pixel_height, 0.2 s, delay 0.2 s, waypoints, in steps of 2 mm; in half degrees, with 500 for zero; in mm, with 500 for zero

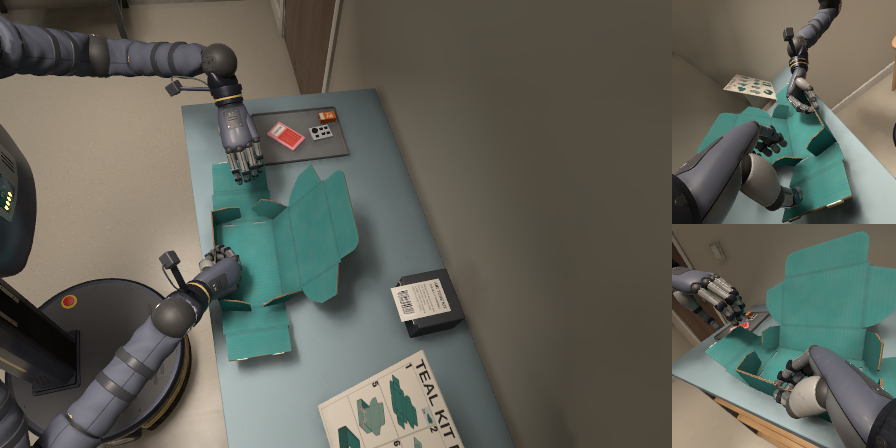R -130 960 455, -27 64 72, 94 0 35, 0, tips 16 40 123, 23 53 125, 3 52 125, -12 51 120, -28 51 108. L -98 884 637, 16 98 -15, -28 19 94, 62, tips 15 -9 124, 21 -87 126, 4 -85 125, -12 -86 122, -27 -83 109. Camera 1873, 12 86 49, 99 -14 0

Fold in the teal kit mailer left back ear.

R215252456500498500500t502527487i497487494m501494497r500498499l500500500 L236174494502511486470t500486500i500516500m500515500r500515500l500511500
